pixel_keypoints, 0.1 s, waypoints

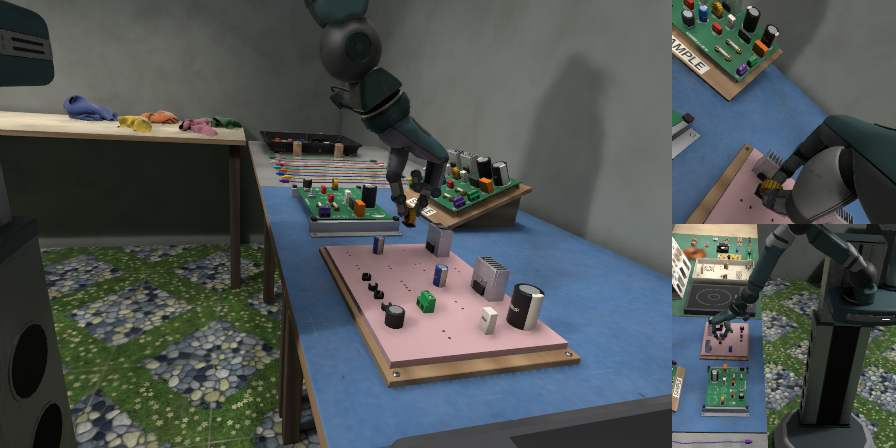R 113 -24 574, -6 93 35, 98 -2 21, 0, tips 15 34 124, 16 56 125, 6 44 66. Base. Camera 1044, 8 -94 -33

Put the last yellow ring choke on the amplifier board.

R584335490568459492577460490t501507498i502492497m500500499 B500500500
